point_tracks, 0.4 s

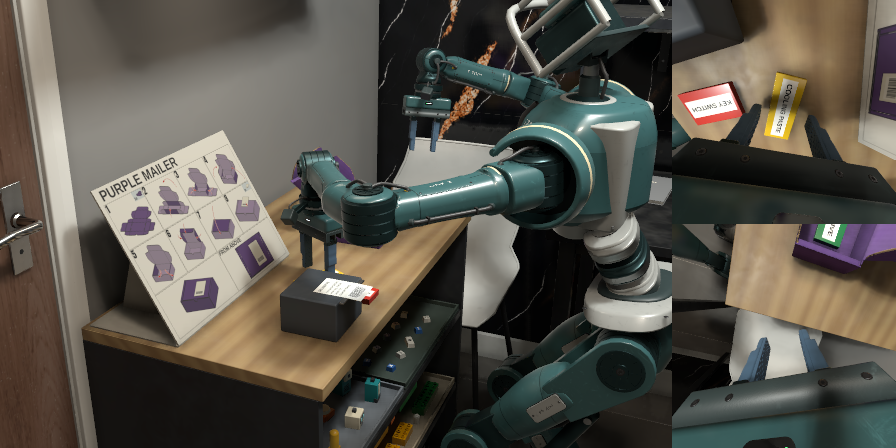R 215 -194 1989, -8 98 20, -99 -6 -10, 42. L -35 85 1606, 1 93 37, -64 -27 72, 62. Base. Camera 1489, -1 -93 -37
0: (426.4, 96.4, 1.965)
1: (433.6, 146.0, 1.992)
2: (409.3, 144.2, 1.986)
10: (316.2, 209.3, 1.562)
11: (305.0, 259.1, 1.636)
12: (330.4, 271.9, 1.577)
base: (0.000, 0.000, 0.000)

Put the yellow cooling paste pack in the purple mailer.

0: (426.5, 96.4, 1.965)
1: (433.7, 145.9, 1.992)
2: (409.4, 144.2, 1.986)
10: (316.7, 218.3, 1.569)
11: (305.5, 267.4, 1.643)
12: (330.8, 280.5, 1.583)
